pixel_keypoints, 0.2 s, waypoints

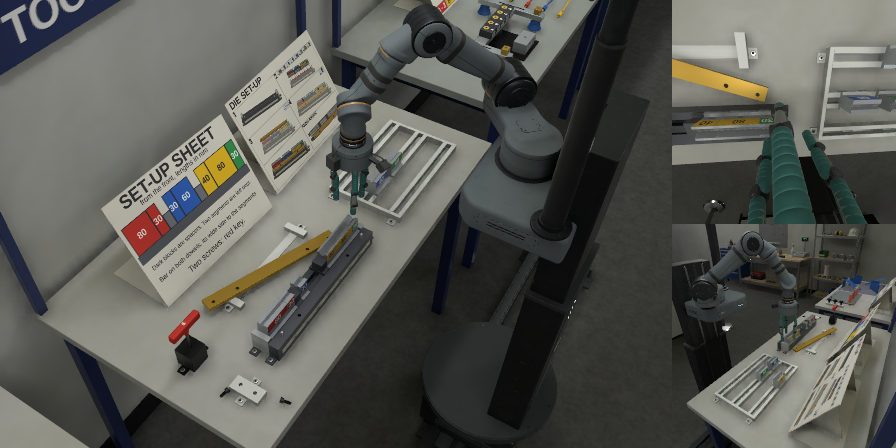R 37 -64 1858, -1 68 73, -17 -72 67, 62. Base. Camera 2295, 0 -68 -73

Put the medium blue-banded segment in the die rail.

R525390521525458521521427520
